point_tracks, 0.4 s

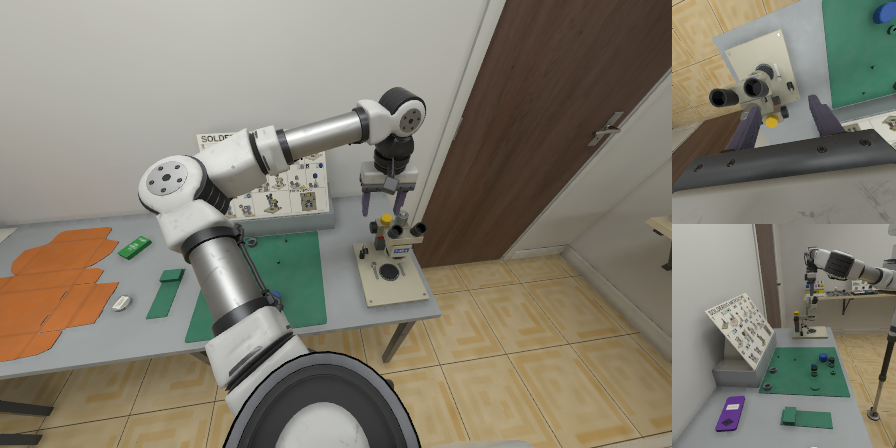R 109 -34 542, 0 69 72, -100 4 -4, 66. Base. Camera 678, 0 -70 -72
0: (388.6, 165.3, 0.455)
1: (397.4, 208.2, 0.544)
2: (362.3, 209.5, 0.540)
base: (0.000, 0.000, 0.000)

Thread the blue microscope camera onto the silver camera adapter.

0: (357.2, 190.4, 0.462)
1: (366.8, 222.4, 0.566)
2: (339.4, 237.3, 0.531)
